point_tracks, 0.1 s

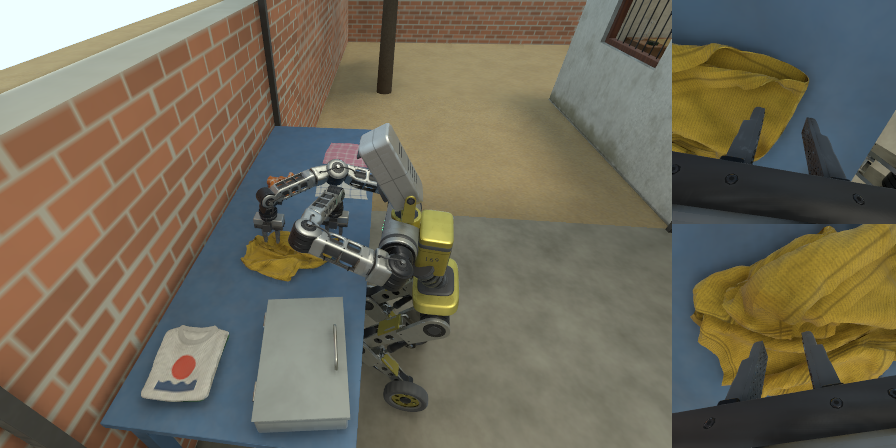R -258 62 1389, -2 76 65, 99 9 -7, 37. L -10 50 1406, -3 76 64, 99 9 -7, 40. Base. Camera 1013, -1 -76 -65
0: (267.8, 215.3, 1.310)
1: (264.1, 237.6, 1.391)
2: (278.0, 239.0, 1.386)
10: (333.3, 212.1, 1.329)
11: (340.0, 235.8, 1.404)
12: (325.3, 234.4, 1.408)
base: (0.000, 0.000, 0.000)

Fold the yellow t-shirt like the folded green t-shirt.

0: (267.8, 217.0, 1.312)
1: (264.0, 239.2, 1.393)
2: (278.0, 240.5, 1.389)
10: (335.1, 213.1, 1.350)
11: (341.7, 236.4, 1.425)
12: (327.2, 235.0, 1.430)
